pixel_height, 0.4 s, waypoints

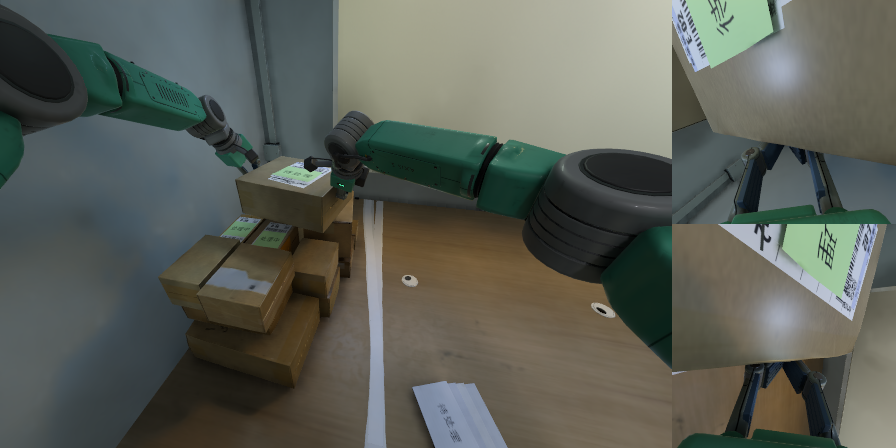R 22 289 586, -2 79 62, 35 -57 74, 0. L -230 286 694, 31 83 47, -35 56 -75, 0. Base. Head 10 33. Camera 660, 0 55 83, 100 -1 0

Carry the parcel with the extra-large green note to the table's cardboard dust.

R338191374500498503500 L261174375499502498500 B479389451 E495501
